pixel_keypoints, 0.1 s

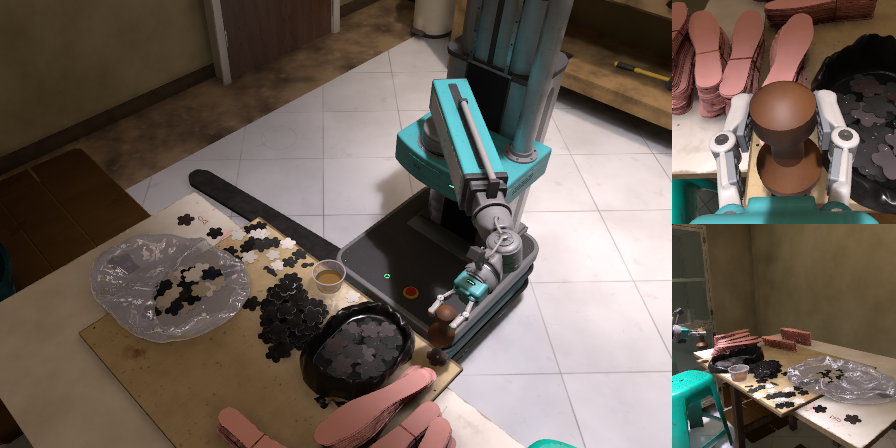R 200 174 1098, -69 61 -39, -72 -48 51, 36. Camera 1026, 0 -72 -70

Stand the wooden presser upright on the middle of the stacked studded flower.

R642589515615660517594639513
